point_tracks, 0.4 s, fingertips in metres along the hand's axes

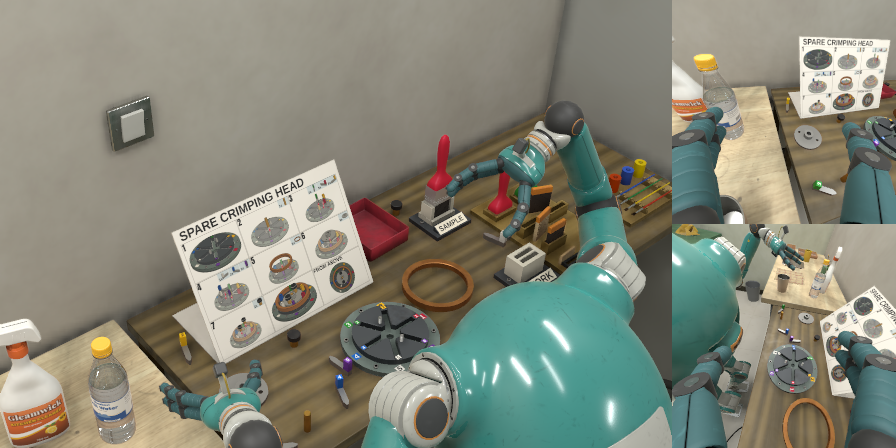R 267 -29 1733, -69 71 -15, -70 -59 40, 118, tips 0 -69 146, 12 67 147, -12 67 147. L -198 252 1511, -37 -24 90, 91 -26 31, 126, tips 0 75 145, 12 -74 147, -12 -74 147. Base. Camera 2172, 2 -78 -63
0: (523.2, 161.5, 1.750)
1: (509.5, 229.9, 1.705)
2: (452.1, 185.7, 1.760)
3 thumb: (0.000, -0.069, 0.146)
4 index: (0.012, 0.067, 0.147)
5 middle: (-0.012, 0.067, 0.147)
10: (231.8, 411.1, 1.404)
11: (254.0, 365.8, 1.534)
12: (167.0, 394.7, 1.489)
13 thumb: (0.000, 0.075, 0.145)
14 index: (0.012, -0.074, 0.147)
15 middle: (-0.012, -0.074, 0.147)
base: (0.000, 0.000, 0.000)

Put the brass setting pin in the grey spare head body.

0: (491.2, 185.5, 1.715)
1: (471.8, 255.3, 1.709)
2: (425.5, 216.4, 1.716)
3 thumb: (0.000, -0.056, 0.146)
4 index: (0.012, 0.049, 0.147)
5 middle: (-0.012, 0.049, 0.147)
10: (231.6, 411.2, 1.404)
11: (253.8, 365.9, 1.534)
12: (166.8, 394.8, 1.489)
